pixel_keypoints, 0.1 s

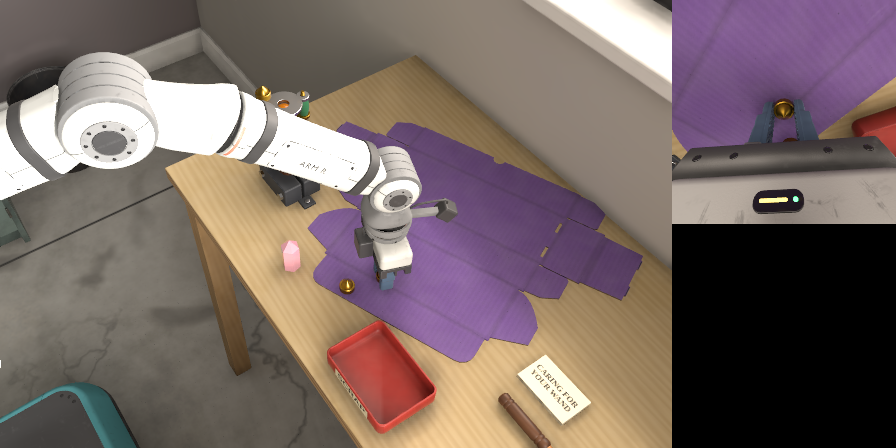R 75 80 1101, 1 62 78, 23 76 -61, 23. Camera 926, -1 -62 -78

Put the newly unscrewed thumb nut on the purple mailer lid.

R549506502542561500549589504
